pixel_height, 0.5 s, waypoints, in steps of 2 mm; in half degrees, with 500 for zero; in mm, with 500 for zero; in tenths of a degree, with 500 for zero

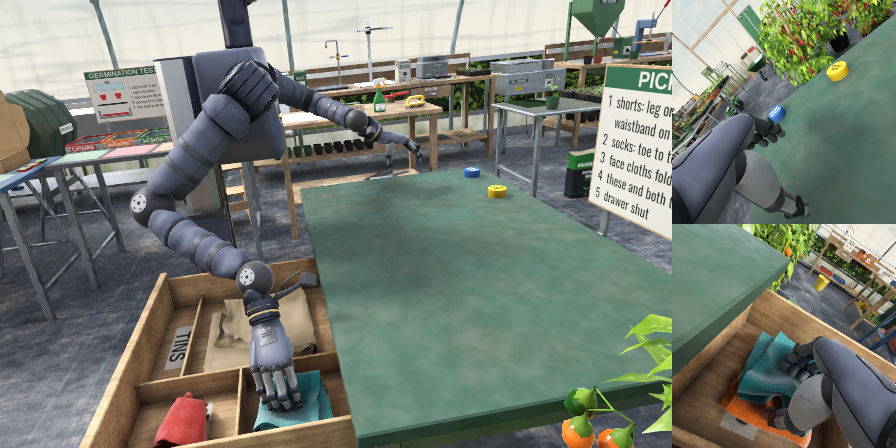R -130 591 641, 19 98 -10, 14 -13 -98, 50, tips 15 14 124, 21 79 125, 4 80 125, -13 80 121, -27 82 109. L 199 409 1476, 26 97 3, -96 26 -13, 88, tips 15 5 124, 21 -98 126, 4 -99 126, -13 -99 122, -27 -99 105. Base. Camera 1317, -3 38 92, 100 9 0

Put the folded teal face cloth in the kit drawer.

R293389363501500500499t500499500i499499500m500498500r501500501l500499500 L404163454t500499500i500500500m500500500r500500499l500500500 B500500500
